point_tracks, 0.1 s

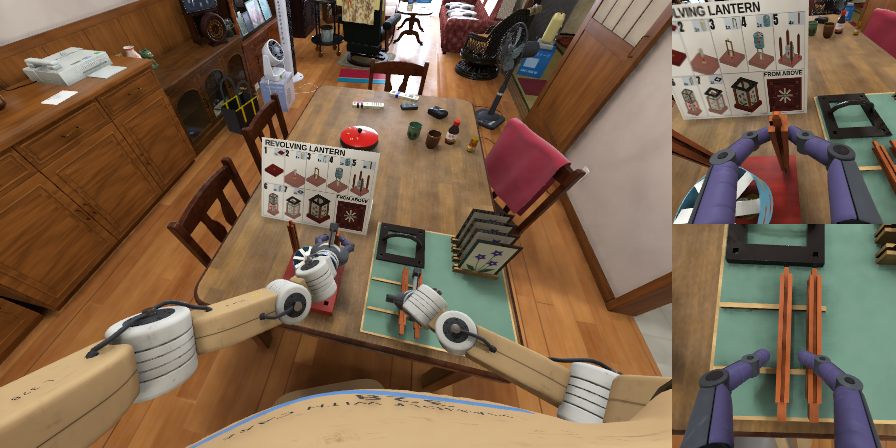R 202 225 750, 9 25 96, 97 18 -14, 32, tips 0 -25 146, 0 24 147. L 5 42 731, 19 -29 94, 97 19 -13, 11, tips 0 10 144, 0 -18 145. Base. Head -9 51. Camera 1506, 0 -63 -78
0: (412.6, 302.8, 0.634)
1: (395.5, 298.8, 0.753)
2: (413.7, 302.7, 0.746)
3: (0.000, -0.025, 0.146)
4: (0.000, 0.024, 0.147)
10: (327.7, 255.0, 0.618)
11: (342.1, 238.8, 0.729)
12: (331.4, 236.6, 0.733)
13: (0.000, 0.010, 0.144)
14: (0.000, -0.018, 0.145)
base: (0.000, 0.000, 0.000)
head: (-0.158, 0.891)

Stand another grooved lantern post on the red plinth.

0: (412.8, 302.8, 0.634)
1: (395.6, 298.8, 0.753)
2: (413.8, 302.8, 0.746)
10: (327.8, 255.2, 0.619)
11: (340.2, 238.6, 0.730)
12: (333.4, 237.2, 0.733)
13: (0.000, -0.015, 0.129)
14: (0.000, 0.023, 0.120)
head: (-0.159, 0.892)
